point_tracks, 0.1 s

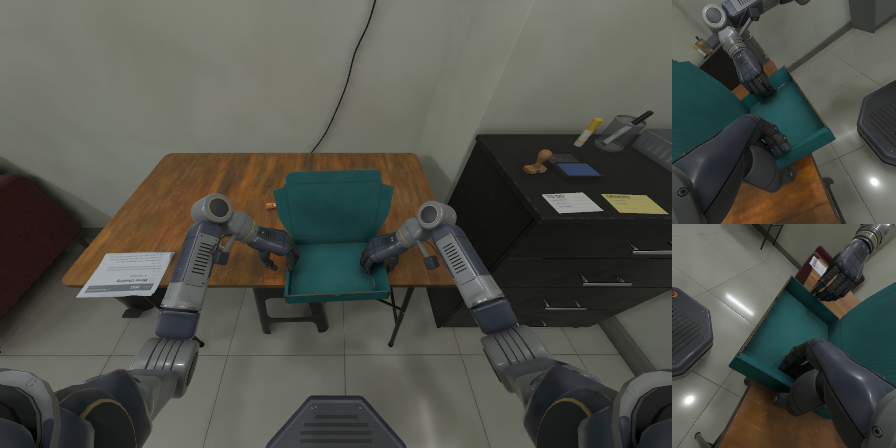R 127 134 713, 4 66 75, -100 3 3, 31, tips 15 27 124, 21 73 125, 4 73 126, -13 72 122, -27 66 109. L -150 118 673, 2 70 72, -100 8 -5, 22, tips 15 -28 124, 21 -66 125, 4 -65 125, -12 -66 121, -27 -68 109. Base. Head 0 48. Camera 639, 0 -67 -74
0: (383.1, 244.4, 0.624)
1: (387.3, 268.8, 0.712)
2: (369.9, 269.2, 0.714)
3: (0.015, 0.027, 0.124)
4: (0.021, 0.073, 0.125)
5: (0.004, 0.073, 0.126)
6: (-0.013, 0.072, 0.122)
7: (-0.027, 0.066, 0.109)
10: (271.5, 237.2, 0.586)
11: (272.8, 266.3, 0.672)
12: (288.2, 265.0, 0.674)
13: (0.015, -0.028, 0.124)
14: (0.021, -0.066, 0.125)
15: (0.004, -0.065, 0.125)
16: (-0.012, -0.066, 0.121)
17: (-0.027, -0.068, 0.109)
base: (0.000, 0.000, 0.000)
head: (0.001, 0.838)

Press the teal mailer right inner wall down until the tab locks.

0: (383.1, 244.6, 0.627)
1: (386.3, 269.0, 0.715)
2: (372.7, 269.4, 0.716)
3: (0.016, 0.037, 0.121)
4: (0.021, 0.066, 0.124)
5: (0.004, 0.068, 0.124)
6: (-0.012, 0.069, 0.121)
7: (-0.027, 0.069, 0.109)
10: (273.0, 239.0, 0.595)
11: (272.1, 268.0, 0.679)
12: (290.0, 266.6, 0.682)
13: (0.015, -0.029, 0.124)
14: (0.021, -0.065, 0.125)
15: (0.002, -0.080, 0.131)
17: (-0.027, -0.067, 0.109)
head: (-0.002, 0.839)
